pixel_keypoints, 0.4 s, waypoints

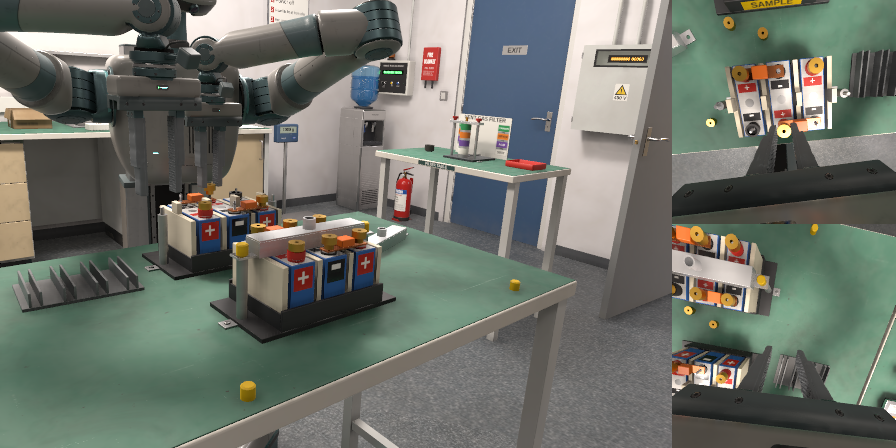R -279 -60 839, -5 96 26, -73 14 -67, 44. L -271 -92 1142, -6 96 26, -73 13 -67, 25. Base. Camera 378, 5 -96 -26

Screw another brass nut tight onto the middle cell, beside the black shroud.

R321326500342439500304445500 L374352500368438505380435496 B500500500
